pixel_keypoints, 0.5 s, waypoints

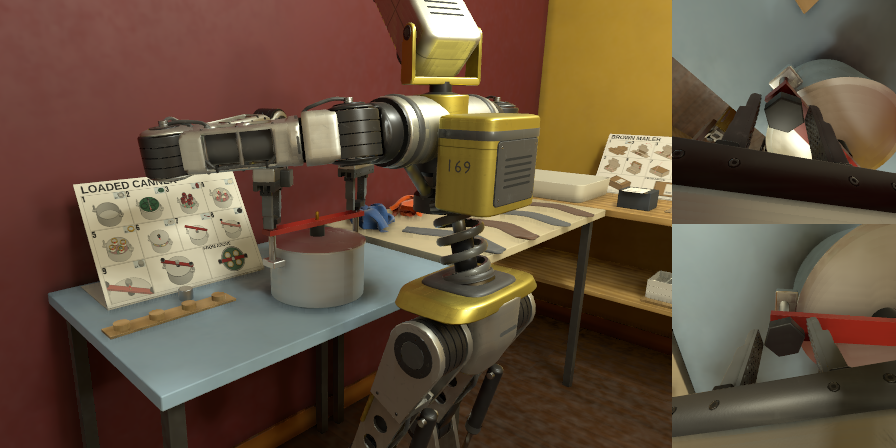R 51 -53 1305, 0 97 25, -49 21 -85, 48. L -139 -8 1127, 0 97 24, 16 -24 96, 48. Base. Camera 469, 0 -97 -24

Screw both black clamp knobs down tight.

R520397500520465495518470505 L434412500435491480436495521
